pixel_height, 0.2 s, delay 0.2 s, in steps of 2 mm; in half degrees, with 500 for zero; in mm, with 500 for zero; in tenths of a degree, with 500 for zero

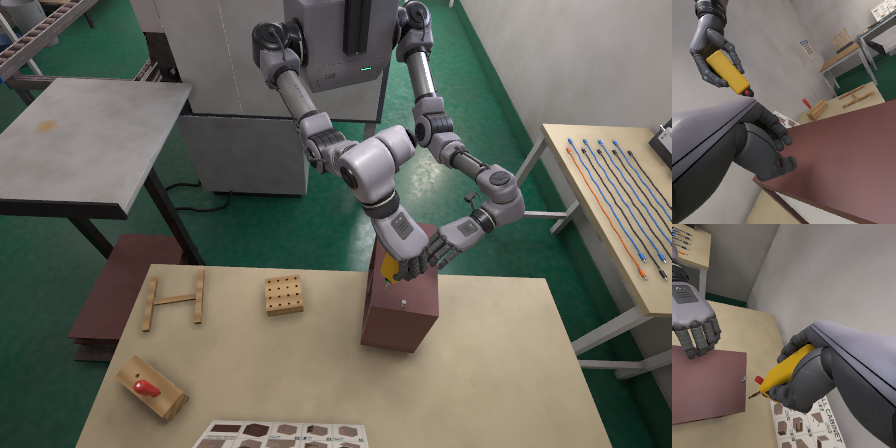R 148 579 362, -1 100 2, 77 2 -64, 34, tips 15 23 124, 23 72 125, 5 73 126, -13 72 122, -32 66 109. L 272 742 475, -41 89 -21, 78 46 42, 16, tips 15 -31 124, 22 -62 125, 5 -62 125, -12 -63 122, -32 -64 110. Base. Camera 1855, 3 79 61, 100 -3 0

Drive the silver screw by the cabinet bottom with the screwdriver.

R424256643499499499485t508555468i497466486m500479492r501491498l500500500 L429255556499503501501t500500500i500500501m500500500r500500500l500500500 B500500500
